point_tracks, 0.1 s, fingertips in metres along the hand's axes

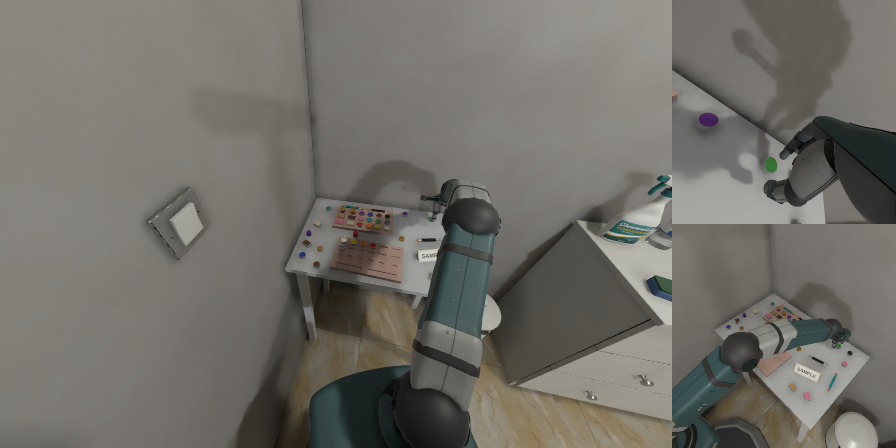R 431 -38 986, 0 73 68, 39 -63 67, 21, tips 15 22 124, 15 73 125, 6 43 74. Base. Camera 687, 0 -73 -68
0: (441.8, 191.6, 0.904)
1: (432.6, 217.1, 0.972)
2: (433.5, 211.5, 0.999)
3 thumb: (0.015, 0.022, 0.124)
4 index: (0.015, 0.073, 0.125)
5 middle: (0.006, 0.043, 0.074)
base: (0.000, 0.000, 0.000)

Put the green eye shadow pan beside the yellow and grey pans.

0: (443.5, 192.0, 0.908)
1: (433.9, 217.2, 0.976)
2: (435.0, 211.6, 1.004)
3 thumb: (0.015, 0.021, 0.124)
